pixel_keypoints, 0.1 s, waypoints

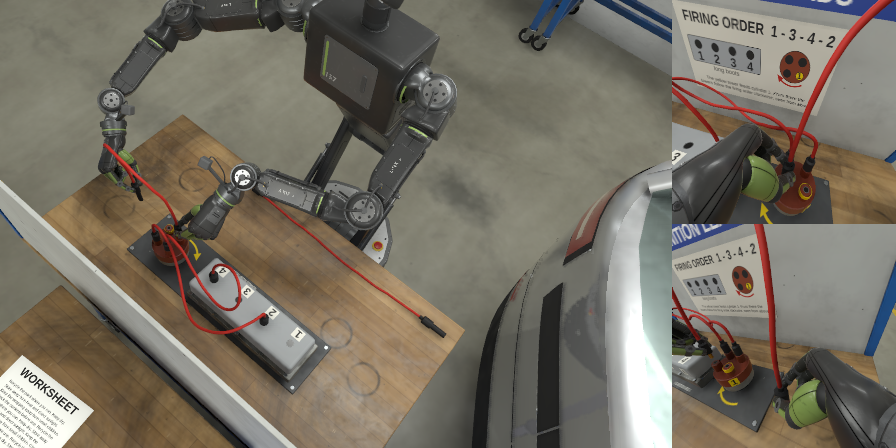R -535 -103 1423, 49 73 48, -55 68 -48, 2, tips 16 35 123, 16 59 125, 7 45 63, -10 43 56, -22 42 51. L -392 11 1339, -78 22 59, 14 -85 51, 1, tips 16 -36 123, 16 -58 124, 7 -45 63, -10 -43 56, -22 -41 51. Base. Camera 1369, 12 -49 -86

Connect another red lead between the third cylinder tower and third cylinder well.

R268388500301438499297443501t504527488i505473486m500500500r500500500l500500500 L373489500344503499343509502t505473487i506527486r500500500l501501501 B500499500
